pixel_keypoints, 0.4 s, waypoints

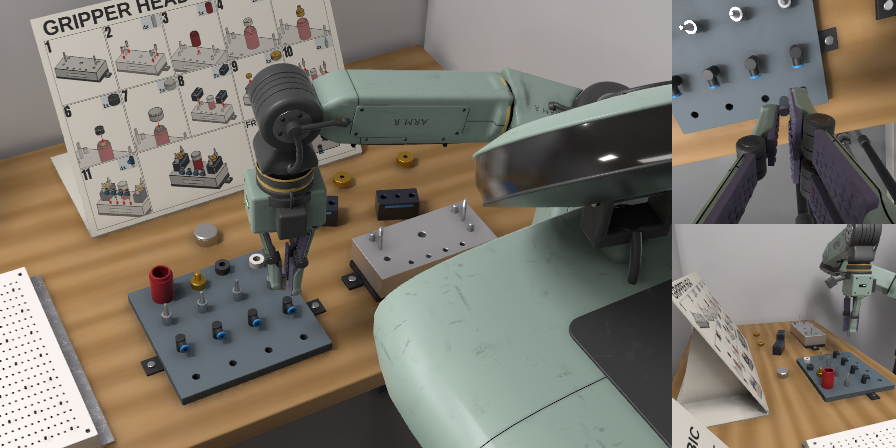R -61 59 1327, -4 74 68, 97 -13 19, 7. Base. Camera 1070, 3 -73 -68

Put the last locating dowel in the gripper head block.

R548388549535502547551499546 B500500500
